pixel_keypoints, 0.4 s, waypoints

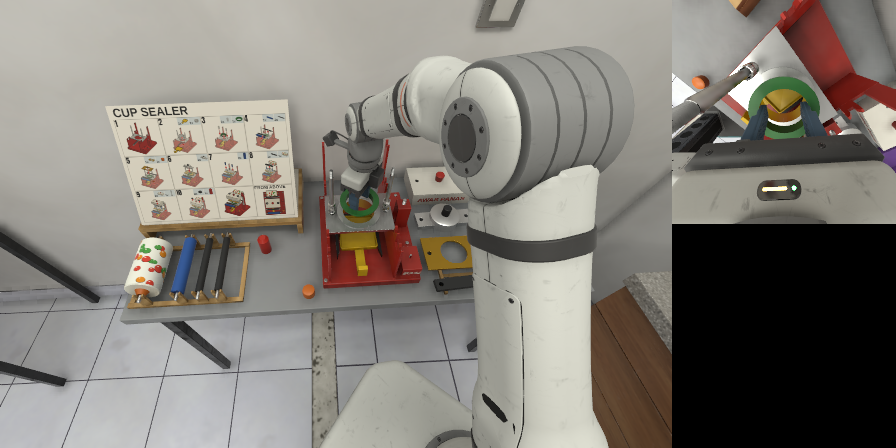R 58 -58 752, 0 59 81, 52 -69 51, 46. Base. Head 36 53. Camera 736, 0 -60 -80

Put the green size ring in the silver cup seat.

R526412504515481501529452506 B500500500
